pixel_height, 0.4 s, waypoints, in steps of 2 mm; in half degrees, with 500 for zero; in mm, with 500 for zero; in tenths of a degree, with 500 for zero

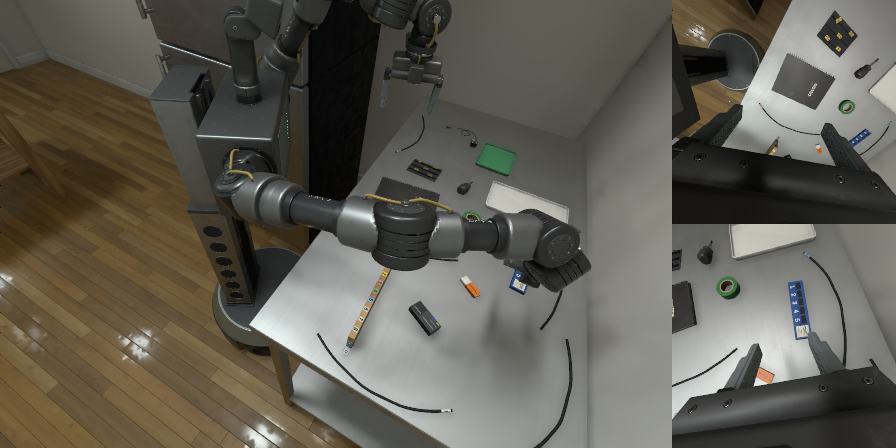R 494 604 411, 35 78 52, 86 -4 -51, 65. L 210 399 763, 0 100 0, 99 0 -17, 110. Base. Camera 1639, 5 76 65, 100 -6 0

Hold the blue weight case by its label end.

R529279487514507497500 L405104620500500500500 B500500500
